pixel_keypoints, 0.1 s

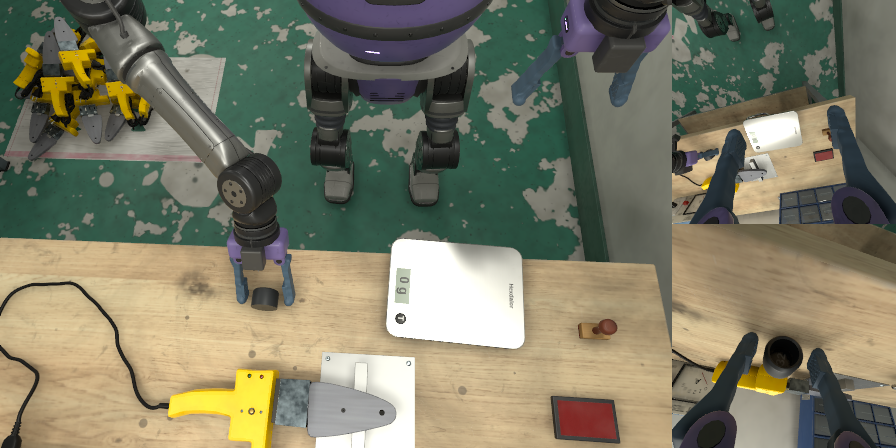R -117 116 756, 2 83 55, 100 3 -8, 63. L 281 -159 544, 6 37 93, 100 3 -8, 100. Camera 761, -6 -37 -93

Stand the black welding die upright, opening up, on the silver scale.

R421514500412600499447603501 L782182500
